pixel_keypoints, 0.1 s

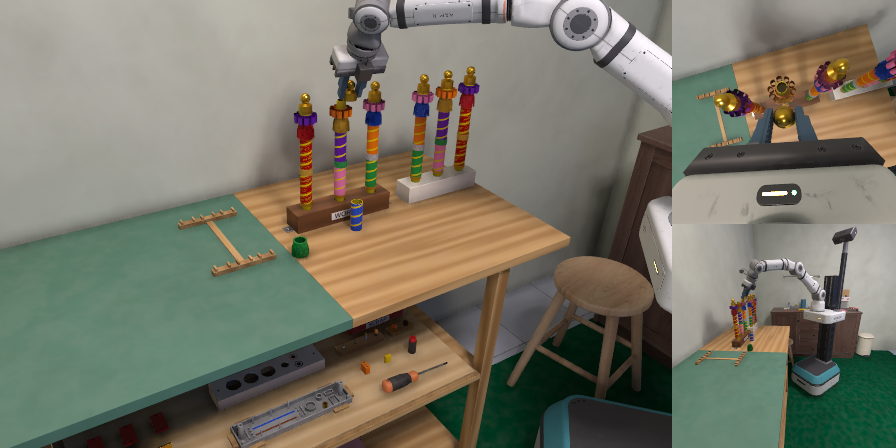R 31 -294 1351, -18 51 84, 94 -16 30, 30. Base. Camera 1547, 1 -86 -50

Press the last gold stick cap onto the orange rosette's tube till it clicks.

R522241508502302508519300506 B500500500
